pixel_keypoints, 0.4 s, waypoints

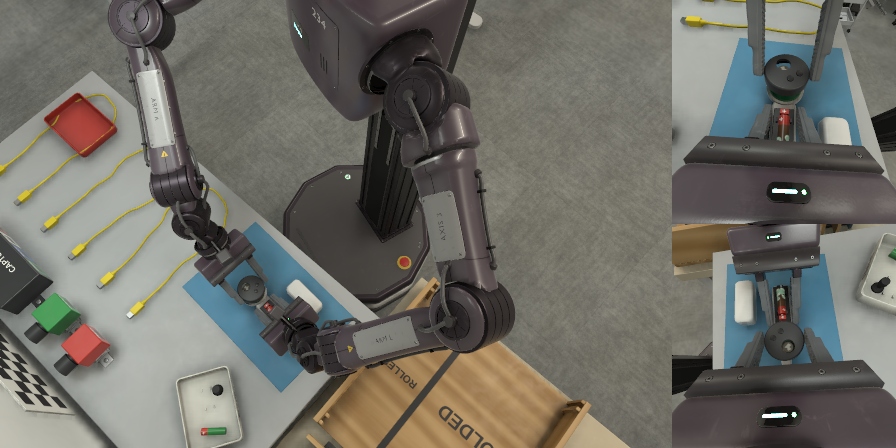R -180 134 1150, 45 70 56, -71 66 -26, 57. L -146 179 1176, -56 -28 78, 70 -66 26, 35. Base. Camera 2033, 1 -36 -93

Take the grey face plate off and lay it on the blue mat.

R380532485424574485400607487 L459658500440612499424634502 B500500500
